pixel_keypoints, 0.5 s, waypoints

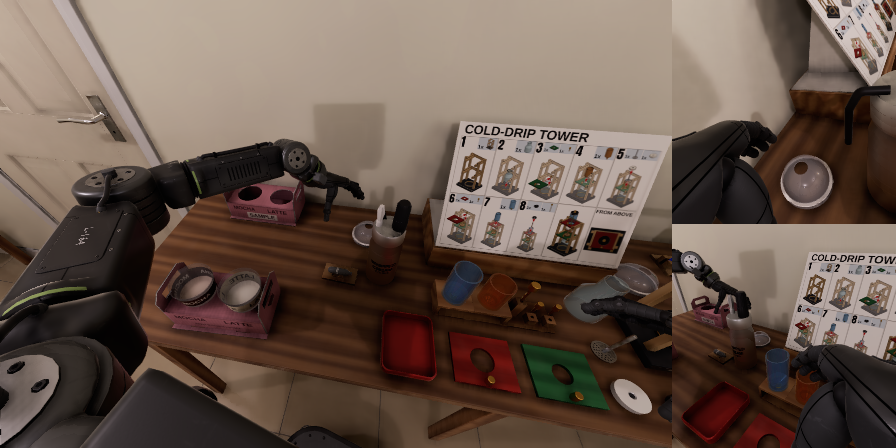R 364 168 331, -65 55 53, -2 -71 70, 81, tips 13 -23 96, 18 101 97, 3 102 98, -11 102 95, -24 98 78. L 23 -39 667, 24 84 48, -73 48 -48, 81, tips 13 23 96, 18 -101 97, 3 -102 98, -11 -102 95, -24 -99 77. Base. Head 22 45. Camera 597, 0 -70 -71

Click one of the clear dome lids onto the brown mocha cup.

R891646499814763499751636499t499499500i500501499m500499500r500500500l500500500 L500408514497486517523460515t499501499i500500500m500500500r500500500l500500500 B500500500
